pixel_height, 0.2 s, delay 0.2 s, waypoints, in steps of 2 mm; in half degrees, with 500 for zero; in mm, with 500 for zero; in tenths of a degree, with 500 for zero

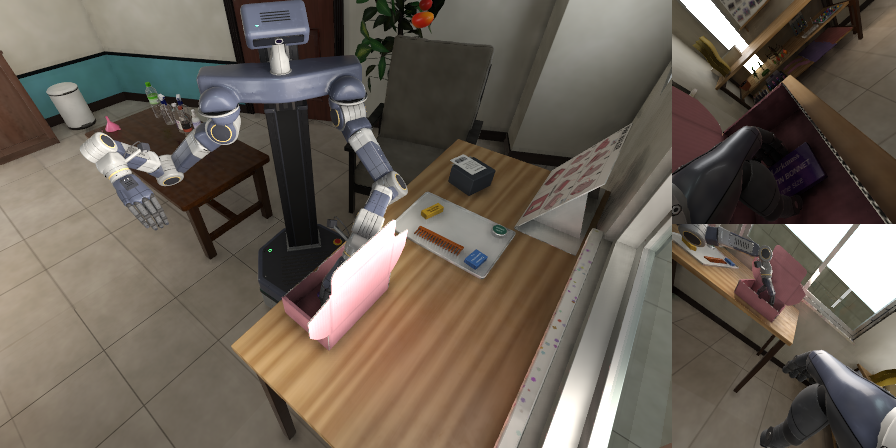R -552 689 748, 13 98 -11, 74 -17 -65, 84, tips 15 -3 124, 21 96 126, 4 96 125, -12 98 122, -27 97 106. L -19 819 547, 1 100 0, 67 0 74, 57, tips 14 -9 124, 21 -81 125, 4 -81 126, -12 -81 122, -27 -85 109. Base. Camera 1621, -2 70 71, 100 2 0

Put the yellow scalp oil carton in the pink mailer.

R155216466500498500499t499500500i500500500m500500500r500500500l500500500 L335295401500500500505t501501500i500495500m500495500r500495500l500498500 B500500500
